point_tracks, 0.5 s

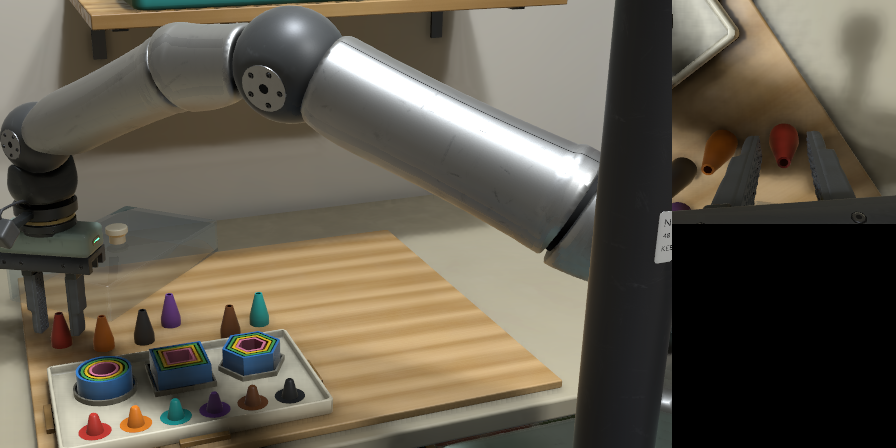R -324 115 1127, 0 94 35, -98 -6 16, 35. Base. Camera 537, 0 -94 -35
0: (46.9, 225.0, 1.085)
1: (80.0, 323.0, 1.123)
2: (36.1, 319.5, 1.132)
base: (0.000, 0.000, 0.000)

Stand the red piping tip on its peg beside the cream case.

0: (48.7, 236.5, 1.090)
1: (81.4, 333.7, 1.127)
2: (37.7, 330.1, 1.136)
